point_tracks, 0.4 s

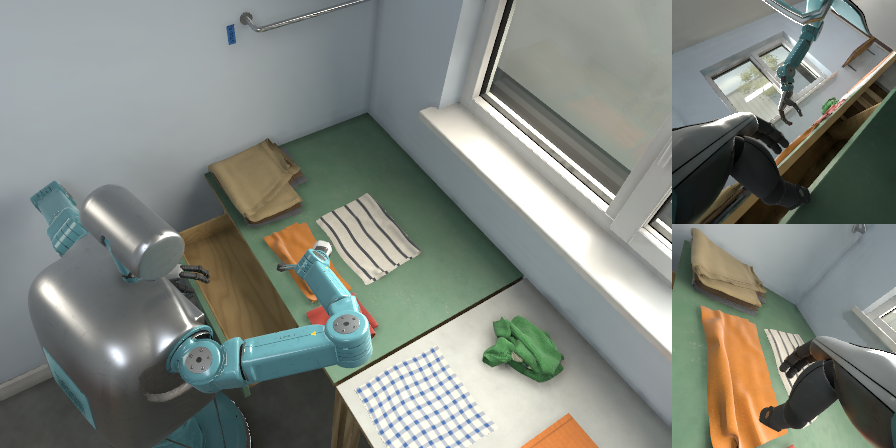R -47 123 1593, 0 54 84, 29 -81 51, 59, tips 15 10 124, 21 83 125, 4 84 125. L -415 181 1634, 71 38 60, -70 50 51, 63, tips 15 -6 125, 22 -84 126, 4 -84 125. Base. Camera 2218, 3 -62 -78
0: (318.1, 244.4, 1.492)
1: (315.0, 276.5, 1.573)
2: (323.1, 253.8, 1.613)
3: (0.015, 0.010, 0.124)
4: (0.021, 0.083, 0.125)
5: (0.004, 0.084, 0.125)
10: (161.4, 270.2, 1.563)
11: (189.5, 289.2, 1.656)
12: (205.1, 277.1, 1.613)
13: (0.015, -0.006, 0.125)
14: (0.022, -0.084, 0.126)
15: (0.004, -0.084, 0.125)
base: (0.000, 0.000, 0.000)

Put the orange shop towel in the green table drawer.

0: (320.9, 239.9, 1.507)
1: (319.0, 272.8, 1.586)
2: (322.6, 249.8, 1.629)
4: (0.021, 0.084, 0.125)
10: (187.0, 258.0, 1.559)
11: (208.9, 281.0, 1.650)
12: (226.7, 273.6, 1.611)
13: (0.015, -0.010, 0.125)
14: (0.022, -0.083, 0.126)
15: (0.004, -0.083, 0.126)
